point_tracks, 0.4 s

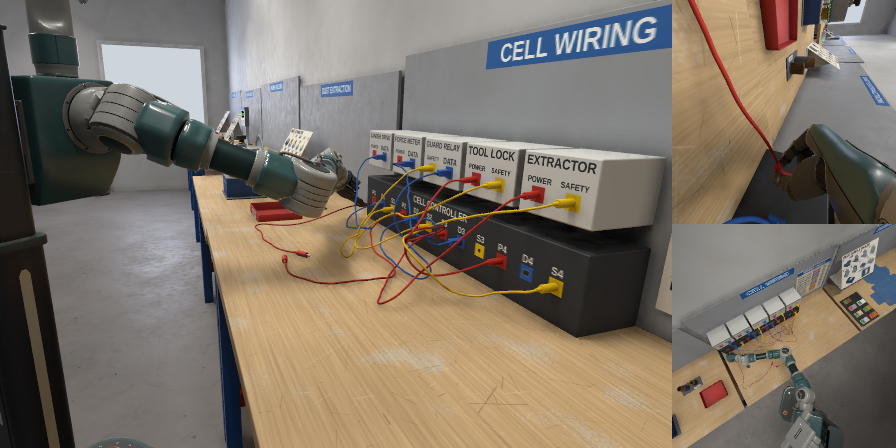R 75 -64 1343, 73 55 40, -32 -24 92, 0, tips 14 36 124, 16 57 126, 7 45 62, -10 43 56, -22 42 51. Base. Camera 339, 1 -97 -25
0: (330.7, 179.0, 1.295)
1: (360.9, 202.7, 1.334)
2: (358.4, 201.4, 1.352)
3: (0.014, 0.036, 0.124)
4: (0.016, 0.057, 0.126)
5: (0.007, 0.045, 0.062)
6: (-0.010, 0.043, 0.056)
7: (-0.022, 0.042, 0.051)
base: (0.000, 0.000, 0.000)

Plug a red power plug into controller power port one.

0: (332.1, 179.0, 1.294)
1: (362.2, 202.7, 1.333)
2: (359.8, 201.5, 1.351)
3: (0.019, 0.052, 0.119)
4: (0.018, 0.043, 0.121)
5: (0.006, 0.045, 0.063)
7: (-0.021, 0.042, 0.051)
base: (0.000, 0.000, -0.001)
